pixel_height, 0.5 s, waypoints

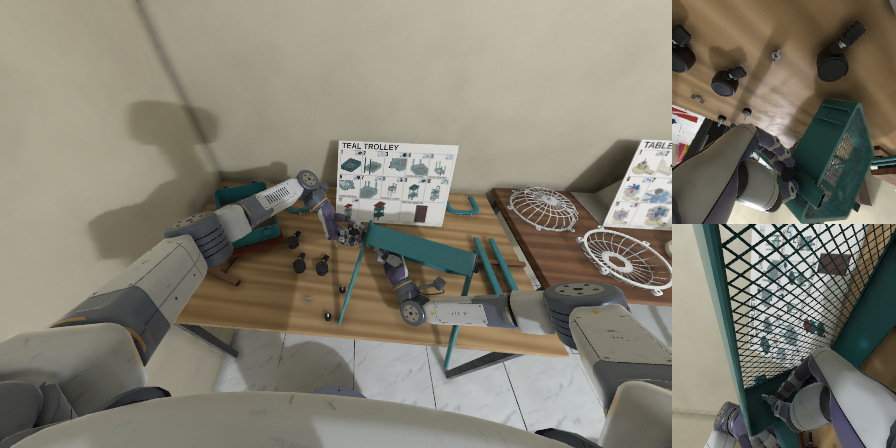R 115 544 402, -78 -45 44, 36 26 90, 0, tips 16 38 124, 17 51 126, 6 44 65, -10 42 57, -21 41 52. L 74 531 420, 93 0 -36, 17 -89 43, 15, tips 15 -32 124, 24 -61 125, 6 -63 126, -10 -40 63, -21 -40 57. Base. Head 5 49. Camera 678, 0 76 65, 100 0 0

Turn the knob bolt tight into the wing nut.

R373240135t502508497i501495498m500500500r500501499l500500500 L359232147527500489485t500492498i500504499m500504498r500500495l500500496 B500500500 E500500
